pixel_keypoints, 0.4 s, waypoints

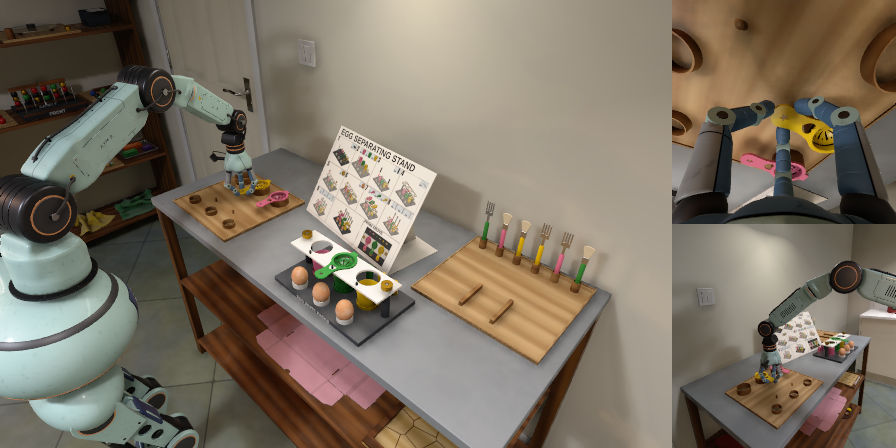R -323 -115 1510, 2 83 55, 73 -40 56, 28, tips 0 -20 145, 20 11 146, -20 10 146. Base. Camera 1596, -2 -83 -55

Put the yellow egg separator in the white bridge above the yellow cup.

R402393476403443480411438475t500509496i483494492m518494492 B500500500
